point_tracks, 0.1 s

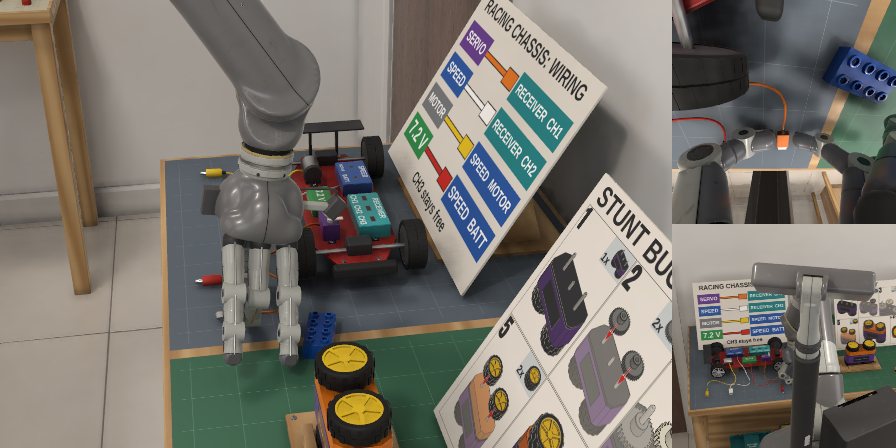R -110 101 1139, -17 91 37, 23 40 -89, 20, tips 0 -23 158, 30 125 156, 0 20 160, -30 125 157. Camera 1456, 0 -87 -49
0: (256.3, 215.4, 1.094)
1: (240.1, 300.0, 1.157)
2: (244.8, 316.1, 1.121)
3: (0.000, -0.023, 0.158)
4: (0.030, 0.125, 0.156)
5: (0.000, 0.020, 0.160)
6: (-0.030, 0.125, 0.157)

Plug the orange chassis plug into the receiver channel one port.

0: (255.7, 217.0, 1.095)
1: (239.8, 301.5, 1.157)
2: (244.4, 317.7, 1.122)
5: (0.000, 0.021, 0.160)
6: (-0.030, 0.125, 0.156)
